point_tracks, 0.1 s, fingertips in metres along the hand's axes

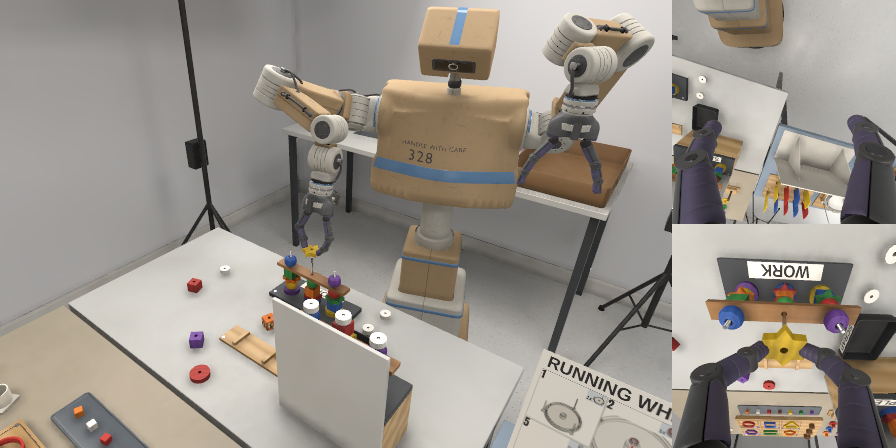R -62 61 1193, -15 94 31, 80 30 -52, 29, tips 0 -23 145, 0 23 146. L 465 -86 962, -2 88 47, 96 15 -23, 126, tips 0 75 146, 0 -74 147. Base. Camera 1630, 1 -87 -49
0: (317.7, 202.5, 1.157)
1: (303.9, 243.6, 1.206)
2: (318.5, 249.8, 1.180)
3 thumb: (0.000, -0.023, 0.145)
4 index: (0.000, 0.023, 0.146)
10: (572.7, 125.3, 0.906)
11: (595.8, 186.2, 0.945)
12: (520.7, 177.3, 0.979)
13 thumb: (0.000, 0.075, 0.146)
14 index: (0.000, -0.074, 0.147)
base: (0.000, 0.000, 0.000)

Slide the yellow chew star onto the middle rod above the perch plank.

0: (318.0, 207.3, 1.163)
1: (306.1, 248.8, 1.209)
2: (316.4, 253.2, 1.191)
3 thumb: (0.000, -0.010, 0.141)
4 index: (0.000, 0.004, 0.140)
10: (572.7, 125.2, 0.906)
11: (595.7, 186.1, 0.945)
12: (520.7, 177.3, 0.979)
